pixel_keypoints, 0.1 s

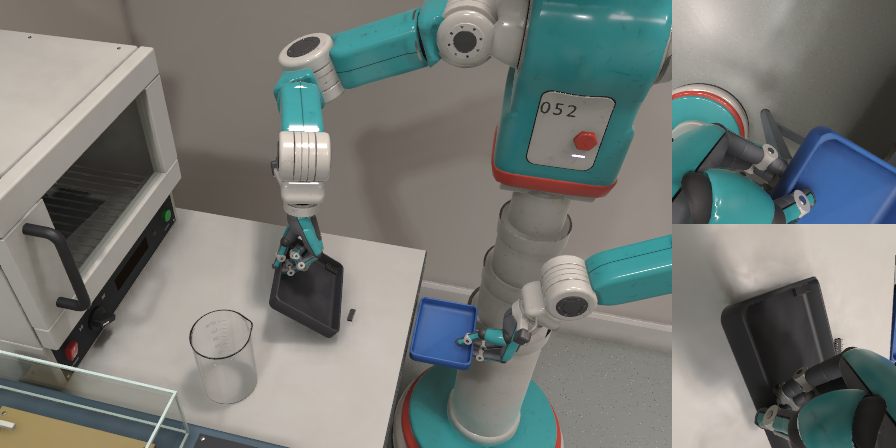R -73 53 832, -64 71 28, 73 46 50, 0, tips 10 28 83, 12 36 83, 3 35 82, -7 27 38, -14 26 34. L 170 163 843, -91 11 40, -30 -83 -47, 0, tips 11 -25 81, 14 -34 83, 3 -34 82, -8 -33 80, -18 -33 71. Camera 671, -1 -74 -67

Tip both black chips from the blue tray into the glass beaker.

R513471492443562479454572481t503523489i501487494m500492496r500500500l500500500 L719676500t499481492i498518490m500502499r500501499l502503499
